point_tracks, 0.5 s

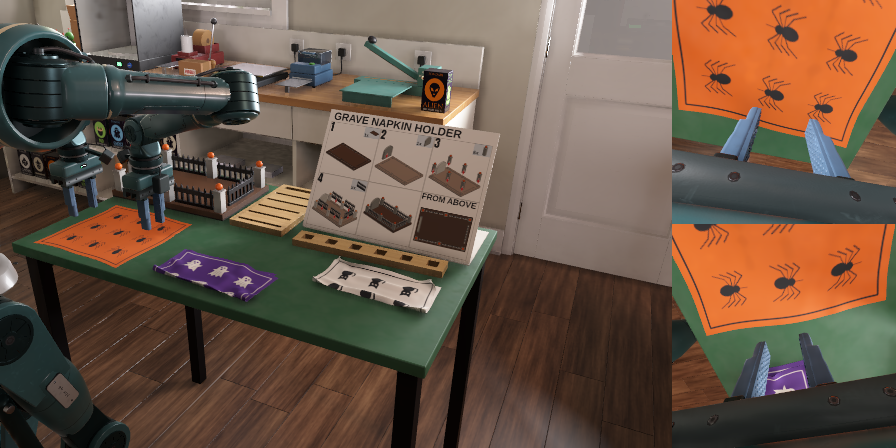R -409 -7 1335, -3 91 42, 43 -37 82, 34. L -602 -42 1421, -2 90 43, -42 38 -82, 50. Base. Camera 634, 2 -91 -42
0: (146.4, 169.0, 1.284)
1: (143.7, 224.2, 1.313)
2: (160.1, 215.4, 1.357)
10: (73.7, 157.6, 1.369)
11: (70.6, 210.9, 1.392)
12: (93.1, 200.4, 1.449)
base: (0.000, 0.000, 0.000)

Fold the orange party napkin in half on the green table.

0: (145.7, 172.8, 1.298)
1: (142.5, 227.5, 1.325)
2: (159.7, 218.3, 1.372)
10: (73.5, 160.2, 1.382)
11: (72.7, 211.8, 1.411)
12: (90.6, 203.5, 1.457)
